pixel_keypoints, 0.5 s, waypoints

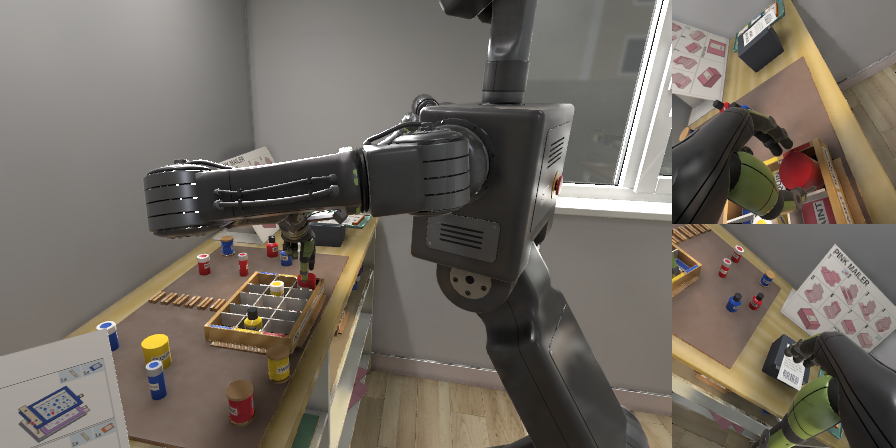R 140 -134 1146, 1 94 33, -97 -7 22, 96, tips 15 -12 123, 21 106 124, 4 106 125, -13 107 122, -28 104 102. L -72 112 949, 0 94 33, -5 33 -94, 45, tips 15 -16 125, 24 -77 126, 6 -76 126, -10 -41 66, -22 -39 60. Base. Camera 1301, 0 -94 -33

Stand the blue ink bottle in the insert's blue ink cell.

R548368500 L460462549460536556463525538t500492500i500508500m500509500r500500500l500500500
